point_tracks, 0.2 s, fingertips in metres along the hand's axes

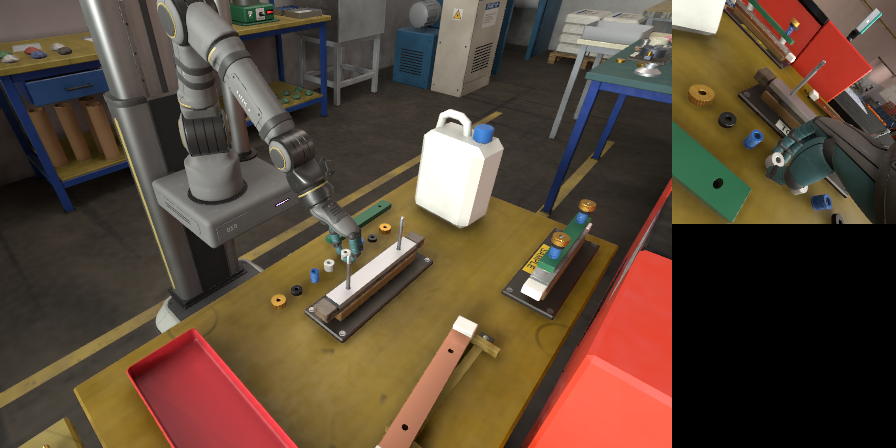R 18 56 739, 5 78 63, 72 41 -56, 12, tips 13 25 104, 20 52 106, 5 49 105. Base. Camera 497, 0 -81 -59
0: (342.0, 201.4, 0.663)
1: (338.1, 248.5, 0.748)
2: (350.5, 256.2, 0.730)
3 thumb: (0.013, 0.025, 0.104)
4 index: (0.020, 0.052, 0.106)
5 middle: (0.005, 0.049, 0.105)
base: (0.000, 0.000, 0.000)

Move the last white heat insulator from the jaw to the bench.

0: (342.2, 201.4, 0.664)
1: (337.3, 248.0, 0.750)
2: (351.4, 256.8, 0.729)
3 thumb: (0.013, 0.023, 0.105)
4 index: (0.020, 0.054, 0.106)
5 middle: (0.005, 0.052, 0.105)
